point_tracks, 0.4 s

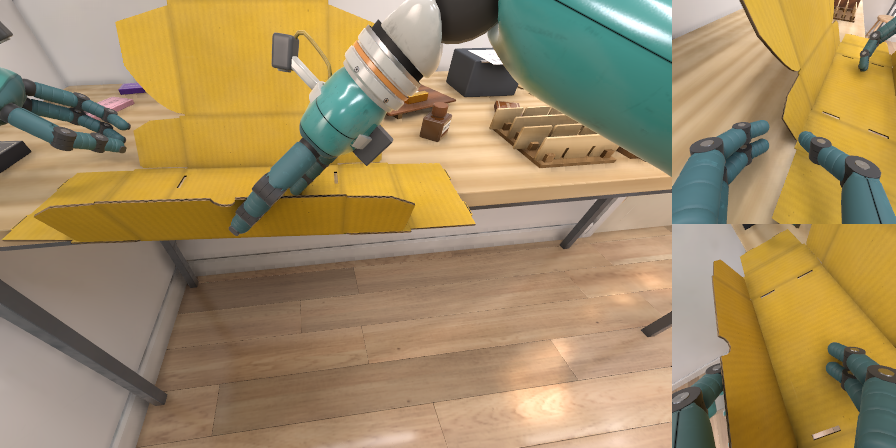R -69 -30 300, -65 55 52, 27 -47 84, 95, tips 0 -57 145, 12 56 147, -12 55 146. L -310 -121 380, 70 21 69, 45 62 -65, 31, tips 0 25 145, 12 -24 146, -12 -24 147. Base. Head -8 44. Camera 1024, 0 -72 -69
0: (345.5, 111.0, 0.237)
1: (242.9, 219.7, 0.252)
2: (292.6, 177.5, 0.348)
3: (0.000, -0.057, 0.145)
4: (0.012, 0.056, 0.147)
5: (-0.012, 0.055, 0.146)
10: (-27.6, 87.7, 0.298)
11: (109.7, 143.4, 0.363)
12: (112.6, 128.1, 0.397)
13: (0.000, 0.025, 0.145)
14: (0.012, -0.024, 0.146)
15: (-0.012, -0.024, 0.147)
base: (0.000, 0.000, 0.000)
head: (-0.133, 0.767)

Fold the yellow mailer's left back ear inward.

0: (344.7, 126.4, 0.253)
1: (243.5, 231.6, 0.257)
2: (295.0, 188.1, 0.365)
5: (-0.012, 0.077, 0.143)
10: (10.7, 97.9, 0.311)
11: (137.2, 148.7, 0.376)
12: (137.6, 133.2, 0.409)
14: (0.012, -0.024, 0.147)
